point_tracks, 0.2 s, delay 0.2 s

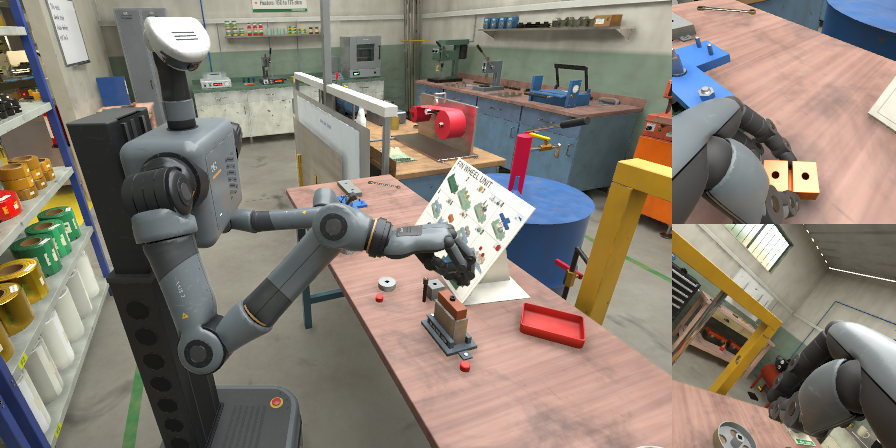R 205 84 646, 64 74 20, 73 -51 -45, 0, tips 16 41 123, 24 52 125, 6 50 124, -13 41 61. L 115 36 1386, 60 79 13, -23 32 -92, 9, tips 12 -29 122, 25 -65 124, 6 -44 69, -13 -40 61. Base. Camera 1485, -3 -90 -44
0: (415.6, 220.2, 0.622)
1: (454.2, 276.9, 0.650)
2: (464.8, 271.4, 0.641)
3: (0.016, 0.041, 0.123)
4: (0.024, 0.052, 0.125)
5: (0.006, 0.050, 0.124)
6: (-0.013, 0.041, 0.061)
10: (347.3, 206.1, 1.371)
11: (366.7, 234.6, 1.373)
12: (368.0, 231.7, 1.400)
13: (0.012, -0.029, 0.122)
14: (0.025, -0.065, 0.124)
15: (0.006, -0.044, 0.069)
16: (-0.013, -0.040, 0.061)
base: (0.000, 0.000, 0.000)

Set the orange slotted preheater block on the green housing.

0: (415.8, 220.2, 0.622)
1: (454.3, 276.9, 0.651)
2: (464.9, 271.4, 0.642)
3: (0.017, 0.044, 0.122)
4: (0.024, 0.050, 0.124)
5: (0.006, 0.049, 0.124)
6: (-0.013, 0.041, 0.062)
10: (347.3, 204.3, 1.368)
11: (366.9, 232.4, 1.374)
12: (367.8, 230.4, 1.392)
13: (0.023, -0.063, 0.107)
14: (0.022, -0.030, 0.106)
15: (0.006, -0.045, 0.064)
16: (-0.013, -0.041, 0.057)
